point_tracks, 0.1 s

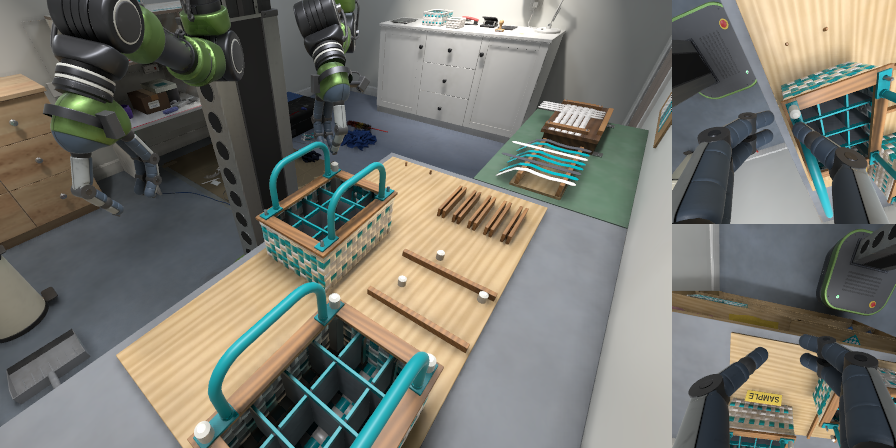R -313 -42 493, 3 77 64, 38 -60 71, 34, tips 0 -26 146, 12 25 147, -12 25 147. L -12 -170 684, -4 86 51, 45 48 -76, 20, tips 0 18 147, 12 -19 147, -12 -19 147. Base. Camera 1273, -3 -77 -64
0: (88.5, 117.9, 0.417)
1: (113.3, 205.0, 0.474)
2: (143.0, 185.9, 0.512)
3: (0.000, -0.026, 0.146)
4: (0.012, 0.025, 0.147)
5: (-0.012, 0.025, 0.147)
10: (331.2, 80.6, 0.622)
11: (333.6, 145.0, 0.669)
12: (325.3, 139.6, 0.699)
13: (0.000, 0.018, 0.147)
14: (0.012, -0.019, 0.147)
15: (-0.012, -0.019, 0.147)
base: (0.000, 0.000, 0.000)

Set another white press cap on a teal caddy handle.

0: (88.7, 118.2, 0.417)
1: (113.5, 205.2, 0.475)
2: (143.2, 186.0, 0.513)
4: (0.012, 0.025, 0.146)
5: (-0.012, 0.025, 0.146)
10: (343.7, 75.1, 0.604)
11: (345.7, 141.8, 0.650)
12: (336.2, 136.3, 0.681)
13: (0.000, 0.019, 0.146)
14: (0.012, -0.020, 0.147)
